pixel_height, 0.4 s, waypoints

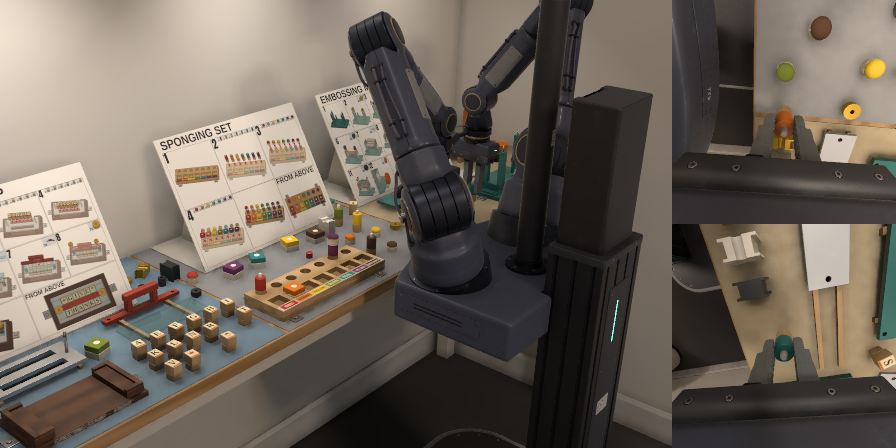R 347 771 2022, 0 100 0, -69 0 73, 21. L 227 772 1844, 0 100 0, -75 0 66, 21. Base. Camera 840, 0 40 92, 100 -1 0

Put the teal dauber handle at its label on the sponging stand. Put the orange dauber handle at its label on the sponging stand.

R460161144500499499480 L414194127500500500479 B500500500
